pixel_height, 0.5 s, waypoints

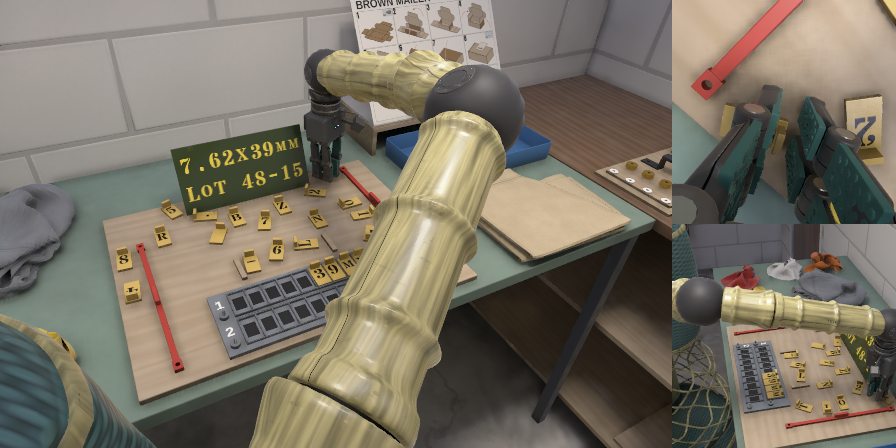R -11 591 969, 1 100 0, -54 0 -84, 16. Base. Camera 632, 1 61 79, 100 -2 0

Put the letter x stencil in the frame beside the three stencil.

R325170037500500500500 B500500500
